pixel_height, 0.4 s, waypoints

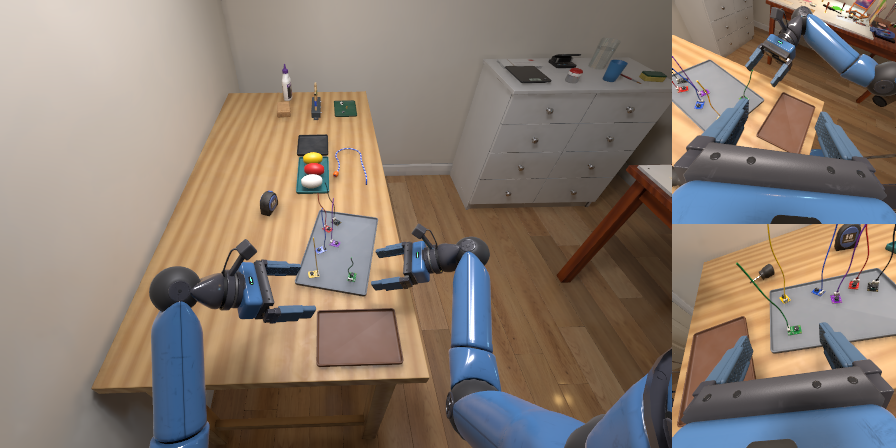R 112 672 495, -86 48 16, 19 1 98, 94. L -71 549 353, 83 47 30, 35 -1 -94, 94. Camera 758, 0 72 70, 100 0 0

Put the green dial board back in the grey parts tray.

done
